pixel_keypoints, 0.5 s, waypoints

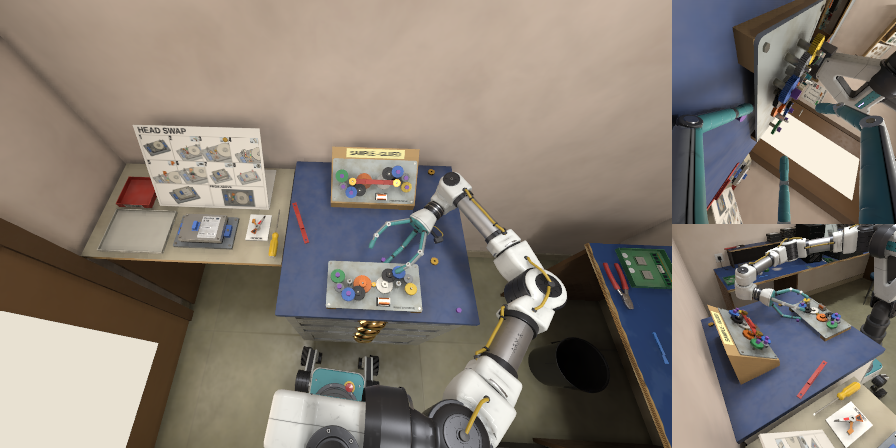R 152 110 895, -72 69 -10, -18 -32 -93, 108, tips 0 -60 199, 52 30 200, -52 30 200. Base. Camera 908, -1 -47 -88

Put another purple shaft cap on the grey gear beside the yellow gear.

R567503508542550512540536504t500500500i500500500m500500500 B500500500
